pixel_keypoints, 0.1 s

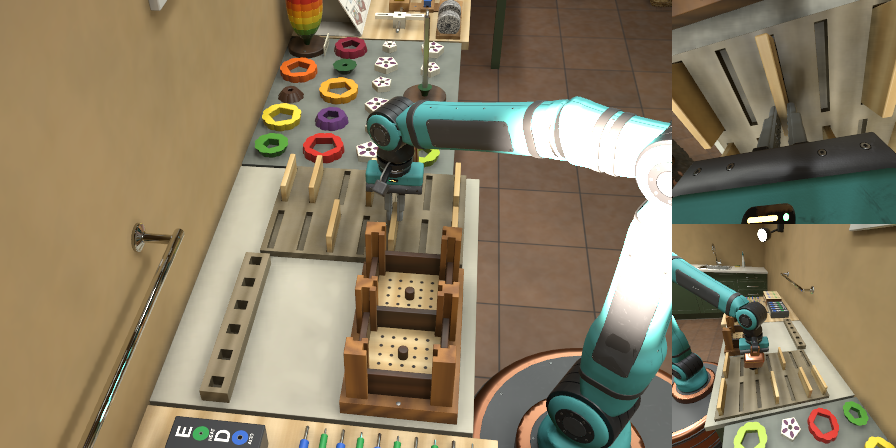R 121 -21 1634, 5 75 67, -99 -6 14, 11. Camera 1928, -5 -75 -66

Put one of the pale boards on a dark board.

R557396483562467484552466483
